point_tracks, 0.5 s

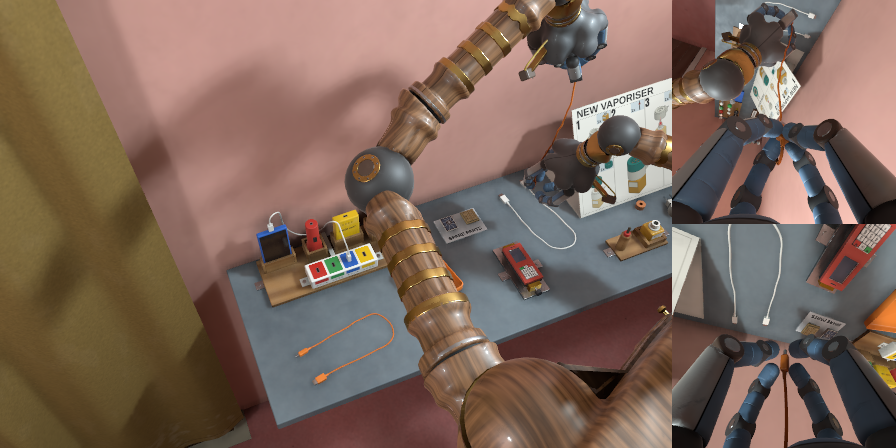R 497 -94 1588, -28 30 91, -96 -14 -24, 24, tips 0 -22 179, 22 0 179, 0 22 179, -22 0 179. L 457 -315 1261, 41 23 88, -91 18 38, 3, tips 0 10 178, 16 0 178, 0 -12 178, -13 0 178. Base. Camera 1425, -6 -60 -80
0: (569.6, 165.3, 1.478)
1: (547.8, 185.8, 1.593)
2: (531.8, 182.9, 1.582)
3: (0.000, -0.022, 0.179)
4: (0.022, 0.000, 0.179)
5: (0.000, 0.022, 0.179)
6: (-0.022, 0.000, 0.179)
10: (565.3, 29.2, 1.155)
11: (565.7, 61.5, 1.265)
12: (577.9, 58.3, 1.257)
13: (0.000, 0.010, 0.178)
14: (0.016, 0.000, 0.178)
15: (0.000, -0.012, 0.178)
16: (-0.013, 0.000, 0.178)
base: (0.000, 0.000, 0.000)

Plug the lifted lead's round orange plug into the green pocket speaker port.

0: (569.7, 165.3, 1.478)
1: (546.3, 185.5, 1.592)
2: (533.4, 183.2, 1.583)
3: (0.000, -0.014, 0.180)
4: (0.012, 0.000, 0.179)
5: (0.000, 0.021, 0.179)
6: (-0.021, 0.000, 0.179)
10: (565.4, 29.2, 1.155)
11: (566.4, 61.3, 1.265)
12: (577.3, 58.5, 1.257)
13: (0.000, -0.009, 0.164)
14: (-0.015, 0.000, 0.157)
15: (0.000, 0.019, 0.156)
16: (0.016, -0.001, 0.157)
